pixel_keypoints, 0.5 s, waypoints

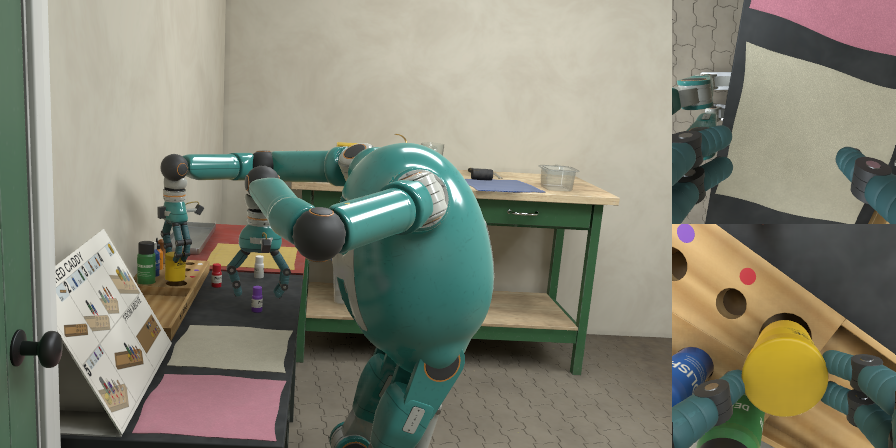R -436 80 2030, -5 98 21, 62 20 -76, 47, tips 0 -32 145, 12 32 147, -12 31 146. L -168 142 1625, -6 97 22, -98 -1 -22, 69, tips 0 44 145, 12 -42 146, -12 -42 146. Base. Camera 1461, 5 -97 -22

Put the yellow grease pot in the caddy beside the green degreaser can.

R339485500335547498343553504t500512497i500489498m500492498 L424516500400596500444596500t500501501i500500500m500500500
